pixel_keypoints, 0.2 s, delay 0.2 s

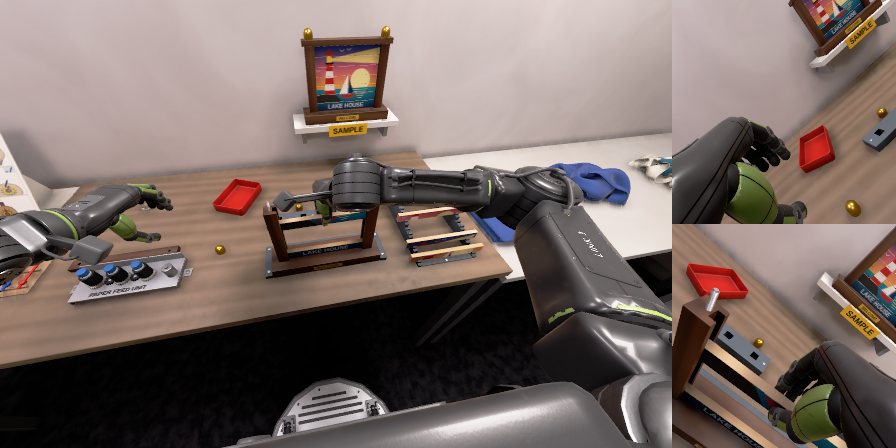R -29 -17 528, -7 59 80, -29 -78 55, 8, tips 15 35 124, 21 58 126, 4 58 125, -13 55 121, -27 54 109. L -354 -7 449, 3 29 96, -7 95 -29, 49, tips 14 -15 124, 20 -78 126, 4 -79 125, -12 -79 122, -28 -81 109. Base. Camera 552, 0 -67 -74

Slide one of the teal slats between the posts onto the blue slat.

R489474625489524608487514598t498513496i500491497m500499499r501499499l500499500 L261456501318520499330468503t500500500i500500500m500500500r500500500l500500500 B500500500
